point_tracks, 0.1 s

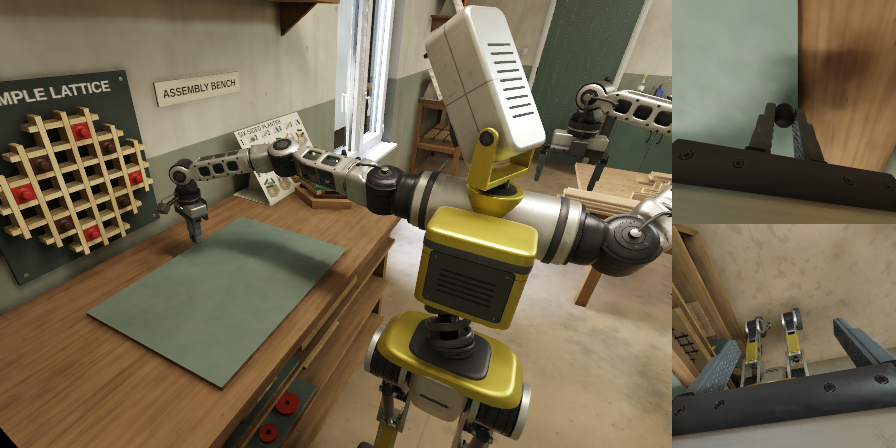R 586 -111 921, -3 87 49, 88 26 -40, 110. L -424 39 1082, -3 87 50, -73 -36 58, 21. Base. Camera 632, 3 -87 -49
0: (579.8, 133.4, 0.862)
1: (534.7, 174.5, 0.947)
2: (592.0, 185.2, 0.895)
10: (188.0, 200.1, 1.022)
11: (191.4, 233.2, 1.094)
12: (198.2, 238.4, 1.070)
base: (0.000, 0.000, 0.000)

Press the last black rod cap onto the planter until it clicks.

0: (579.8, 133.5, 0.862)
1: (534.7, 174.6, 0.947)
2: (592.0, 185.3, 0.895)
10: (195.8, 184.0, 1.024)
11: (199.5, 218.5, 1.093)
12: (204.8, 222.4, 1.075)
